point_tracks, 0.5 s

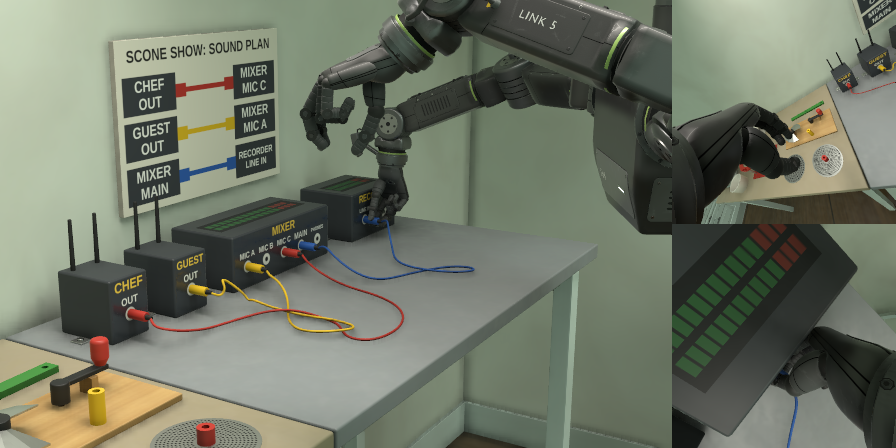R 79 -11 2041, -40 85 -34, 40 49 77, 8, tips 13 29 104, 21 49 106, 5 50 105, -9 36 47, -18 35 43. L 5 -89 1075, -17 95 28, 96 22 -16, 25, tips 13 -20 104, 20 -58 105, 6 -58 105, -8 -34 55, -18 -32 50. Base. Camera 533, -1 -97 -25
0: (395.1, 169.3, 2.082)
1: (370.5, 214.1, 2.031)
2: (375.5, 220.9, 2.052)
3: (0.013, 0.029, 0.104)
4: (0.021, 0.049, 0.106)
5: (0.005, 0.050, 0.105)
6: (-0.009, 0.036, 0.047)
7: (-0.018, 0.035, 0.043)
10: (358.3, 31.2, 1.041)
11: (359.3, 145.5, 1.071)
12: (319.5, 137.1, 1.078)
13: (0.013, -0.020, 0.104)
14: (0.020, -0.058, 0.105)
15: (0.006, -0.058, 0.105)
16: (-0.008, -0.034, 0.055)
17: (-0.018, -0.032, 0.050)
base: (0.000, 0.000, 0.000)

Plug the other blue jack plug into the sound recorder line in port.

0: (395.3, 169.2, 2.081)
1: (370.3, 213.5, 2.029)
2: (376.1, 221.3, 2.054)
3: (0.013, 0.026, 0.105)
4: (0.020, 0.052, 0.107)
5: (0.005, 0.052, 0.105)
7: (-0.018, 0.034, 0.043)
10: (359.0, 31.2, 1.040)
11: (360.0, 145.6, 1.070)
12: (319.9, 137.1, 1.077)
16: (-0.008, -0.034, 0.054)
17: (-0.018, -0.032, 0.049)
